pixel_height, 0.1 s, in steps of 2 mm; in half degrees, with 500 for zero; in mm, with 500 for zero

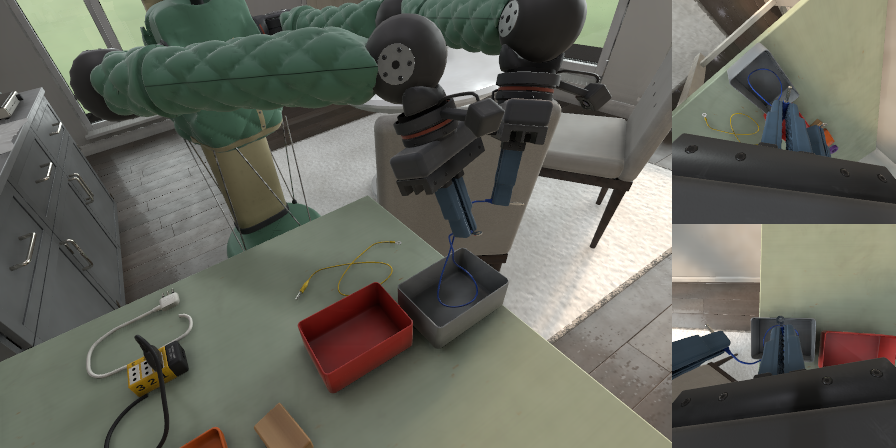R 123 301 334, 31 90 -31, -72 1 -69, 3. L 189 300 386, -19 91 -37, -25 -41 -88, 7. Camera 1309, -8 64 77, 99 13 0

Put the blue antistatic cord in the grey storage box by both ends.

R460245485499497501497 L494216486501508498493
